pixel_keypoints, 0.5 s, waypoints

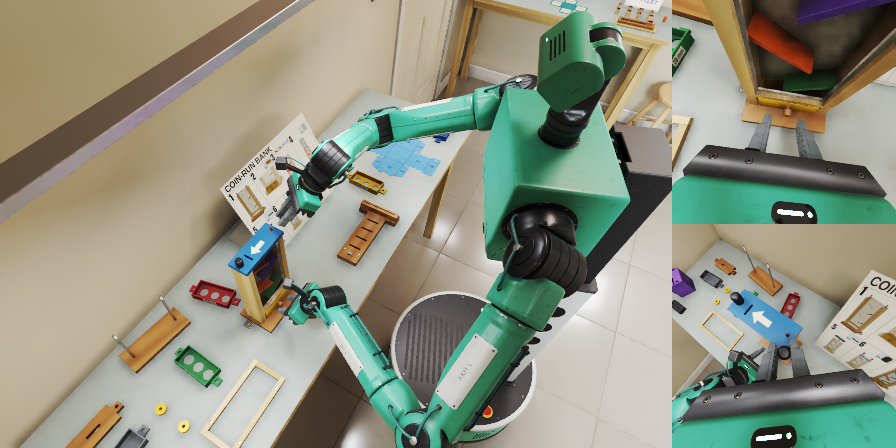R -134 -16 1066, -59 61 52, -24 -76 61, 19. L -139 231 1215, -58 19 79, 52 -66 54, 36. Base. Camera 1936, -1 -63 -78

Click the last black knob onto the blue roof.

R468443505443494510442485499 L473616500456608500445630500 B500500500
